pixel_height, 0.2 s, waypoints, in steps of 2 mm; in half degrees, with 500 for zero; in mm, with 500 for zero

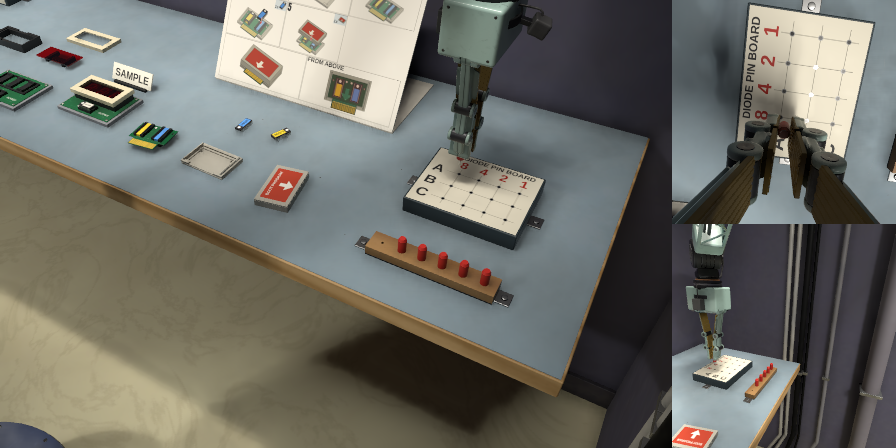R 185 572 762, -2 100 -1, -50 -2 -86, 11. Camera 1514, -2 70 71, 100 3 0

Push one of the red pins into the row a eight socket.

R463143467501500498489
